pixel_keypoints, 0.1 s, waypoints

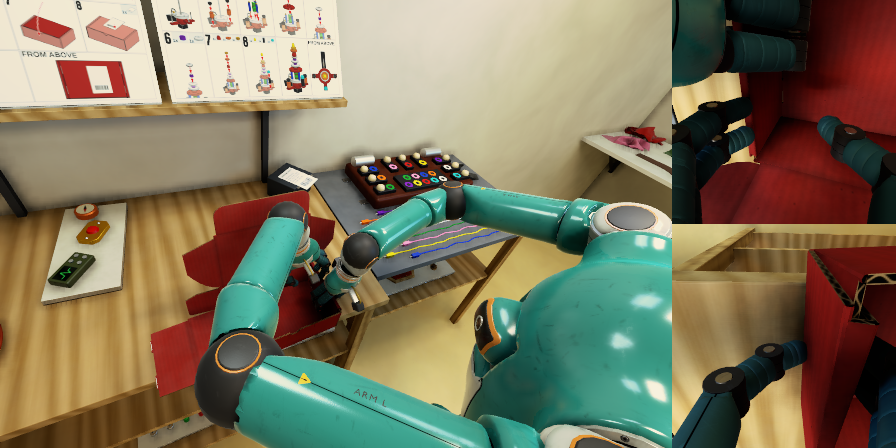R -10 189 808, -25 58 78, -86 24 -45, 7, tips 0 9 141, 12 33 146, -12 32 146. L -70 126 775, 8 56 82, -89 41 -20, 47, tips 0 34 146, 12 -31 148, -12 -30 146. Base. Camera 701, 15 -73 -66

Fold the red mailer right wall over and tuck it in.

R507577502498607500492611504t500502499i500500500m500497499 L461539499459584499478571497t500500500i500526495m500497501 B500500500
